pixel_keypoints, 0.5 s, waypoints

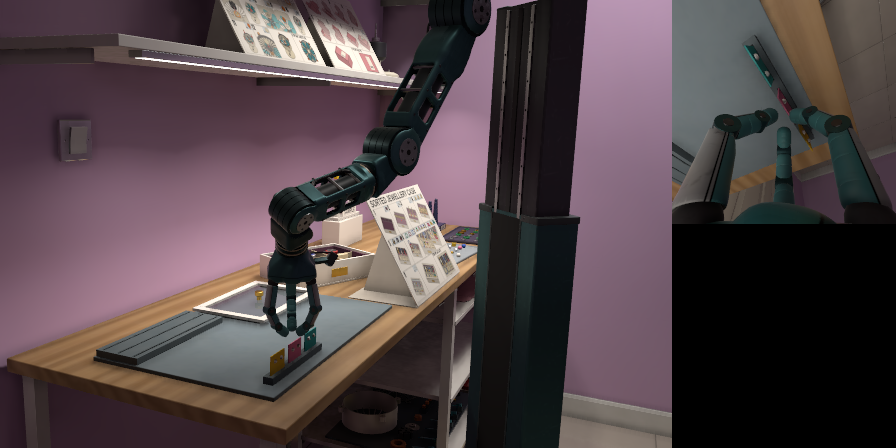R -82 194 1228, 0 99 16, 10 16 -98, 17, tips 0 -17 152, 14 8 152, -15 8 152. Base. Camera 489, 2 -98 -17

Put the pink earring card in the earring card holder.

R457578502457665504458676500t500500500i500500500m499500500 B500500500
